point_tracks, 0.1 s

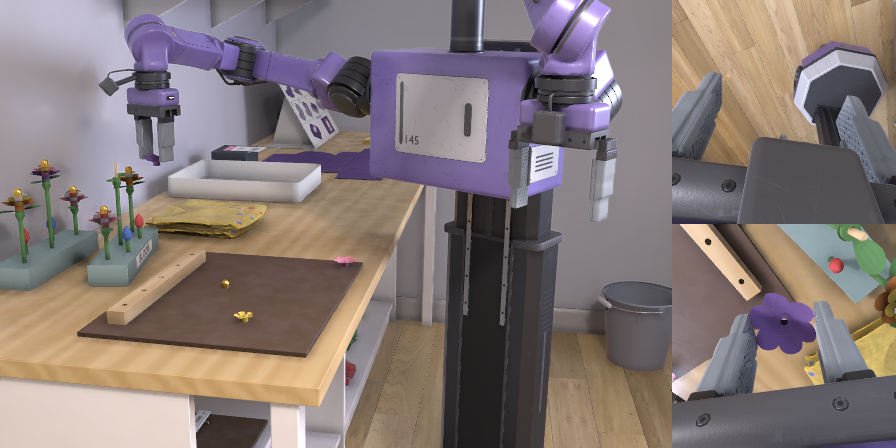R -338 -132 1538, 0 97 25, -80 -15 59, 46. L 269 -25 991, 0 97 26, -74 -17 65, 94. Base. Camera 484, 0 -97 -26
0: (151.4, 88.4, 1.507)
1: (167.1, 154.6, 1.518)
2: (143.7, 151.0, 1.557)
10: (563.5, 103.1, 0.961)
11: (514.8, 195.4, 1.028)
12: (601.3, 209.9, 0.954)
base: (0.000, 0.000, 0.000)

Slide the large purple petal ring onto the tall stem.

0: (127.4, 78.8, 1.505)
1: (142.4, 145.2, 1.515)
2: (120.7, 141.6, 1.556)
10: (563.6, 103.2, 0.960)
11: (514.8, 195.5, 1.028)
12: (601.3, 210.0, 0.954)
